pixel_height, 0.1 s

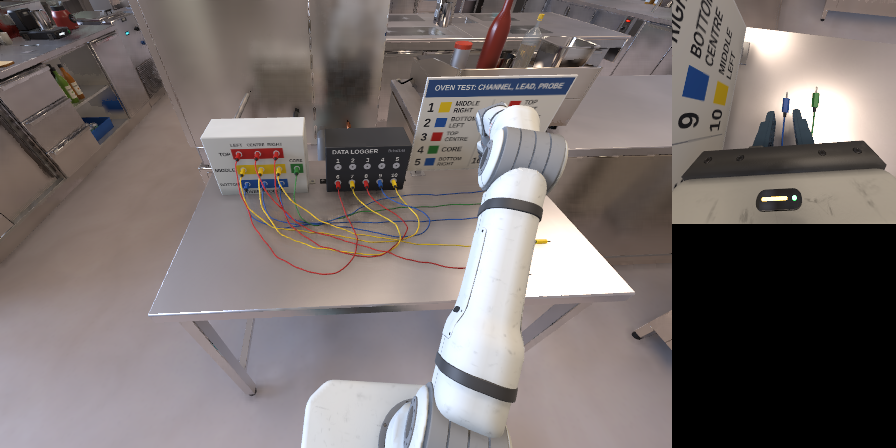R 516 514 725, 48 86 14, 28 0 -96, 24. Base. Head 3 46. Camera 591, 0 72 70, 100 0 0

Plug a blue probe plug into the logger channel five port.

R499177058501508500500 B500500500
